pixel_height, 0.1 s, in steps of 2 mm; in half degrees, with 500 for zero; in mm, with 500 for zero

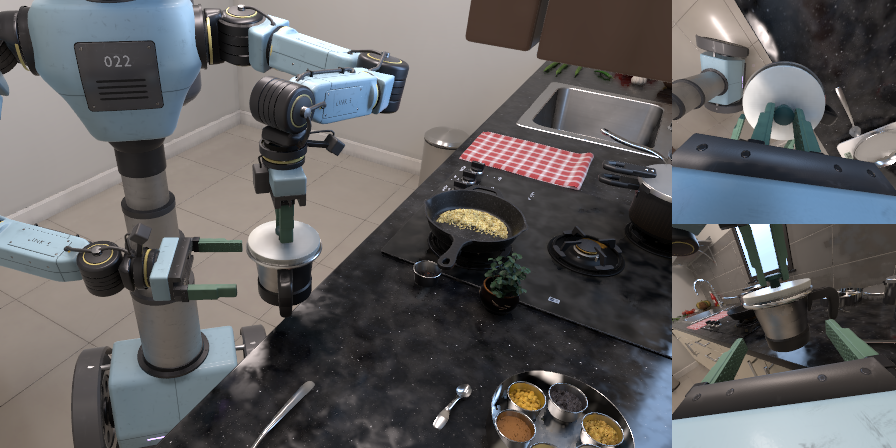R -151 560 730, 100 0 7, 7 1 -100, 110. L -64 486 737, 0 100 0, 25 1 -97, 26. Camera 1539, 2 54 84, 100 -4 0

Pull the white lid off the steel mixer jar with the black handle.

R253273482 L284227527500500500474
